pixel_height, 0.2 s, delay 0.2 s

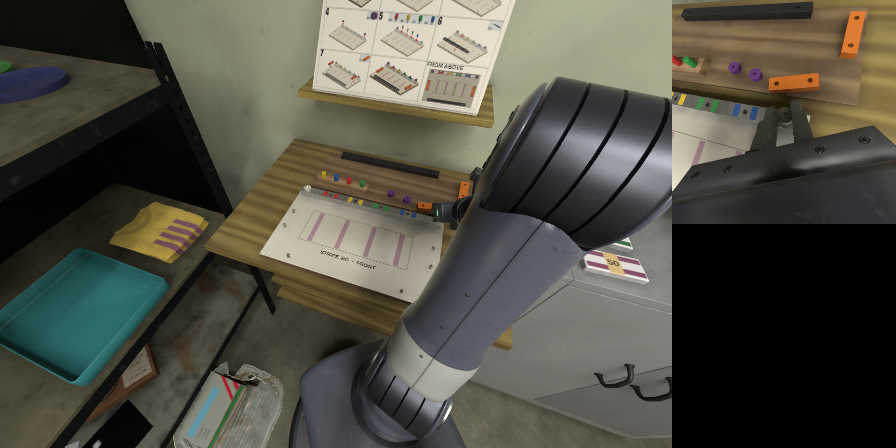R 287 520 496, -7 71 70, 100 0 9, 20. Base. Camera 601, 0 76 65, 100 0 0

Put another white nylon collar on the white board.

R439211076499499501480
